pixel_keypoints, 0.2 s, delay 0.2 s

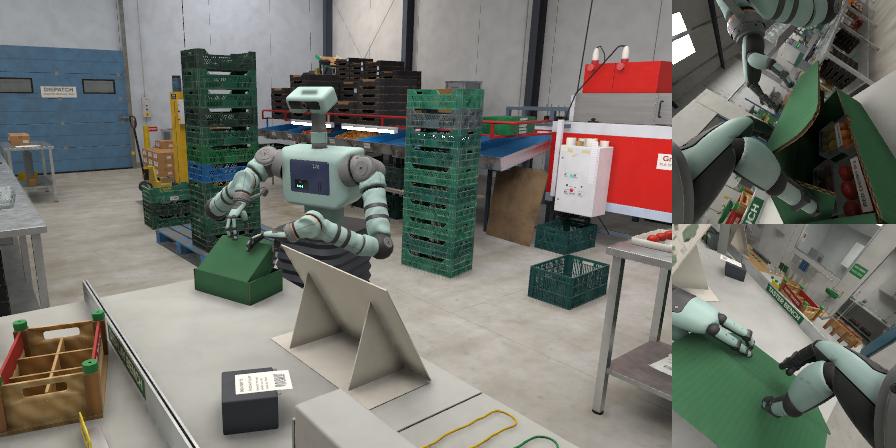R -327 36 1810, 21 97 11, -53 21 -82, 45, tips 13 16 105, 17 74 108, 4 73 105. L -250 104 1750, -49 87 8, 87 50 -5, 81, tips 13 9 104, 17 -87 105, 4 -84 105. Base. Camera 655, 1 -97 -24

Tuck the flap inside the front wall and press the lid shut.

R400471508417516512400525503t499480499i500504497m500506500 L447493484442550484418531484t501498501i500504501m500501500 B500500500
